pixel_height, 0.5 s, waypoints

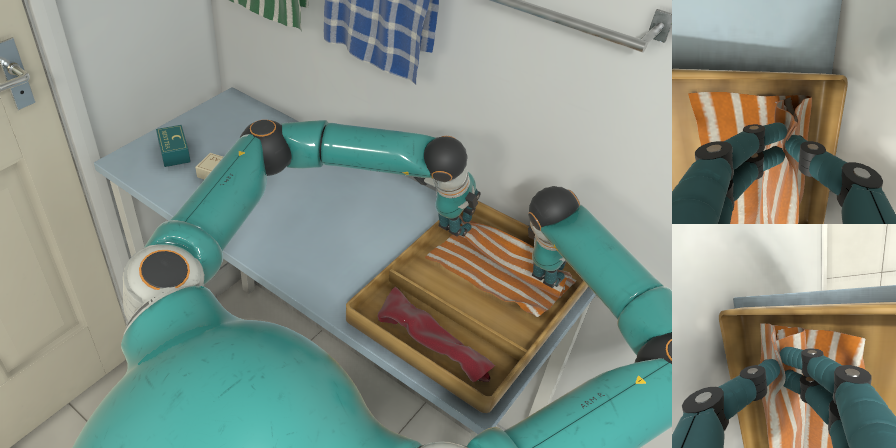R 400 886 837, 29 90 33, -60 44 -67, 0, tips 0 -12 145, 12 5 146, -12 4 147. L 253 884 965, 30 89 34, 59 -45 67, 0, tips 0 10 145, 12 -6 146, -12 -6 146. Base. Camera 966, 1 68 73, 100 -1 0

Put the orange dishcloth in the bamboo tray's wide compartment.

R546283062502499499501t500514493i500490495m500487494 L454233063501500499501t500486494i500510496m500510495 B500500500
